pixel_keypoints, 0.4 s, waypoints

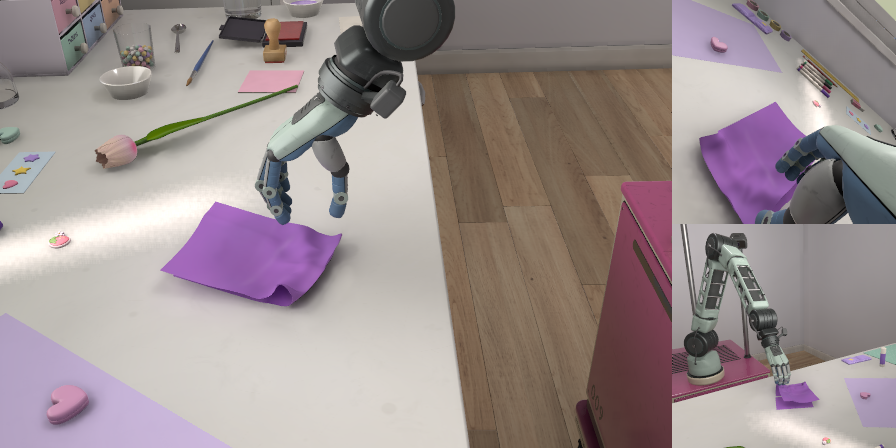R -26 -15 747, 12 87 49, -99 7 12, 39, tips 13 15 104, 18 65 105, 4 66 105, -11 66 102, -23 68 92. Camera 1182, -4 -84 -54

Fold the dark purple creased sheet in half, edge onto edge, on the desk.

R451335518495496523433506512t500499500i500500500m500500500r500500500l500500500
